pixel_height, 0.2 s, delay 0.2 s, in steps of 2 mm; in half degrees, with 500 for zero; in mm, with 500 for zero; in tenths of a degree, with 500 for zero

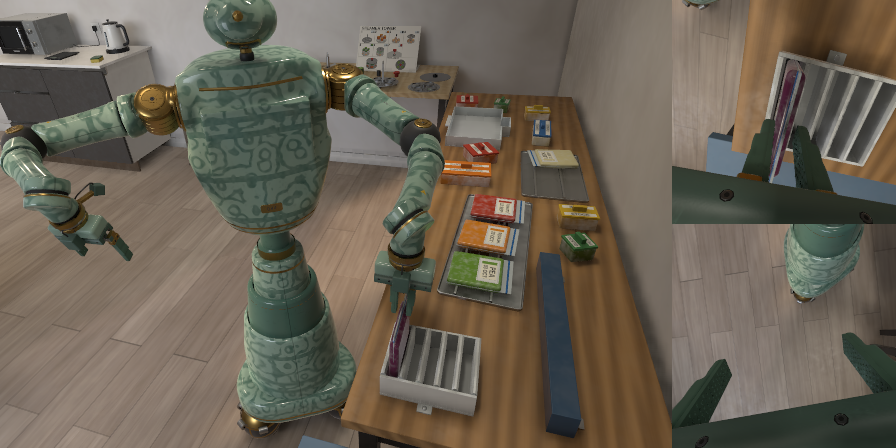R -569 608 841, 7 94 34, 98 0 -22, 110. L 99 669 687, -3 100 -1, 95 3 -31, 20. Base. Camera 1702, -3 55 83, 100 6 0

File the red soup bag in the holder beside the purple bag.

R103252547 L401303520
